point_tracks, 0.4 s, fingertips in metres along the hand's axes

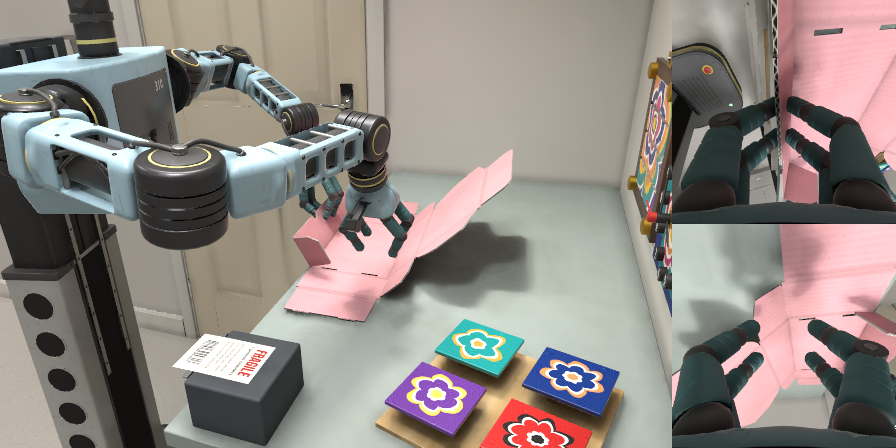R 75 28 919, 18 71 68, -91 -15 39, 44, tips 19 -30 131, 19 30 131, -19 30 131, -19 -30 131. L -23 -23 1210, 26 96 10, 88 -20 -42, 0, tips 19 8 129, 19 -6 129, -19 -6 130, -19 7 129. Base. Camera 517, -5 -91 -40
0: (369.1, 186.8, 0.837)
1: (395.8, 242.1, 0.907)
2: (361.3, 236.2, 0.932)
3 thumb: (0.019, -0.030, 0.131)
4 index: (0.019, 0.030, 0.131)
5 middle: (-0.019, 0.030, 0.131)
6 ring: (-0.019, -0.030, 0.131)
10: (310.7, 161.8, 1.198)
11: (328.7, 212.0, 1.205)
12: (321.1, 213.8, 1.214)
13 thumb: (0.019, 0.008, 0.129)
14 index: (0.019, -0.006, 0.129)
15 middle: (-0.019, -0.006, 0.130)
16 ring: (-0.019, 0.007, 0.129)
base: (0.000, 0.000, 0.000)

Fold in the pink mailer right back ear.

0: (386.1, 198.0, 0.839)
1: (410.6, 254.8, 0.905)
2: (378.9, 243.0, 0.938)
3 thumb: (0.019, -0.029, 0.131)
10: (310.8, 161.8, 1.198)
11: (328.9, 212.0, 1.205)
12: (321.0, 213.8, 1.214)
13 thumb: (0.019, -0.001, 0.125)
14 index: (0.019, 0.013, 0.118)
15 middle: (-0.019, 0.016, 0.115)
16 ring: (-0.019, -0.011, 0.120)
